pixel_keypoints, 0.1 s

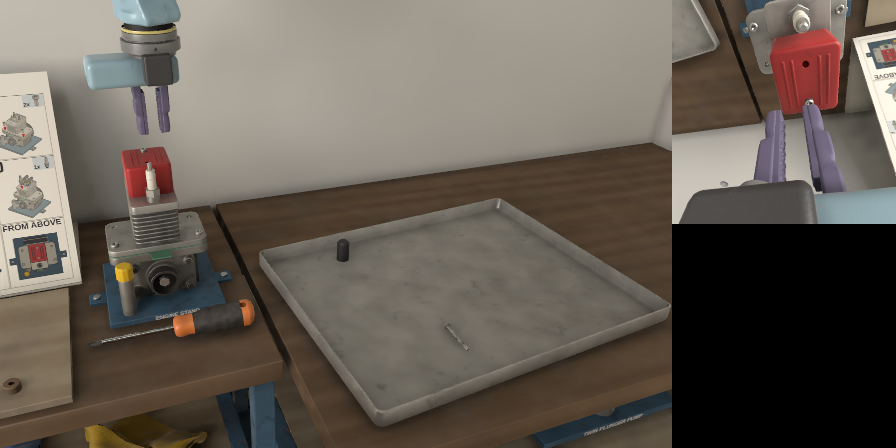R -225 -130 791, -3 87 48, -91 17 -37, 15. Base. Camera 507, 3 -88 -48

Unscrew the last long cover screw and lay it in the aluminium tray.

R301220515326359512299362516
